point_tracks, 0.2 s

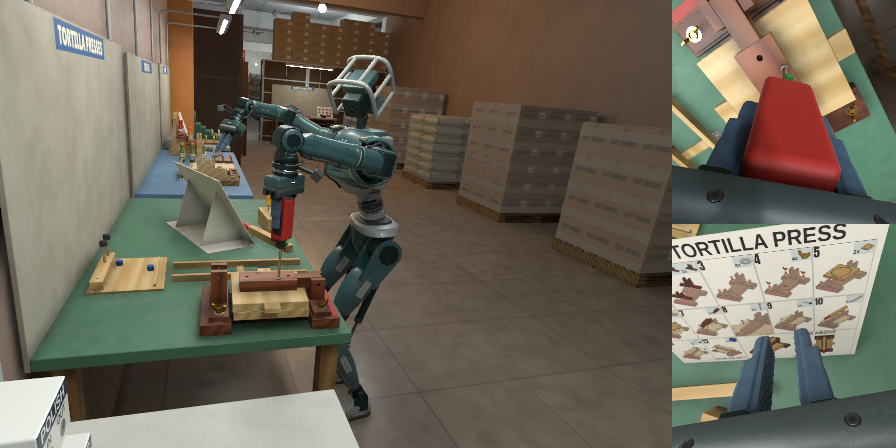R -477 -320 1793, -45 88 -18, -74 -25 62, 18. L -138 -6 1098, -11 95 28, -50 19 -84, 42. Base. Camera 1387, 8 -95 -29
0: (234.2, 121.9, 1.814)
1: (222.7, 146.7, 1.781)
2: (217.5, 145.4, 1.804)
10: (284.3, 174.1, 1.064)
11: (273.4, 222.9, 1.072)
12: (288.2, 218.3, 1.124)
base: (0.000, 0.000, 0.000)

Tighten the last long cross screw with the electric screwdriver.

0: (234.0, 122.0, 1.813)
1: (222.6, 146.8, 1.780)
2: (217.3, 145.5, 1.804)
10: (284.2, 176.4, 1.064)
11: (274.6, 224.9, 1.077)
12: (287.0, 220.9, 1.120)
